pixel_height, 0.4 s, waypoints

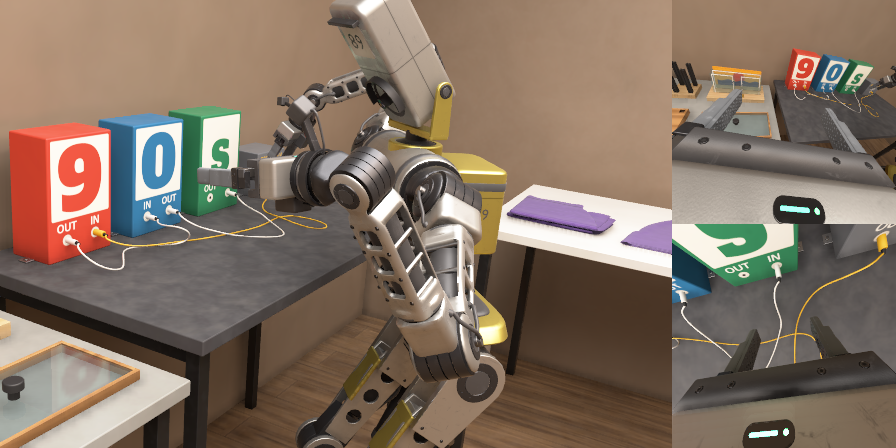R -123 416 1972, -44 87 23, 47 0 88, 70. L -106 227 981, -74 16 66, 67 2 74, 110. Base. Camera 580, 2 28 96, 100 -9 0

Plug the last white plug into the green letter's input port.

done
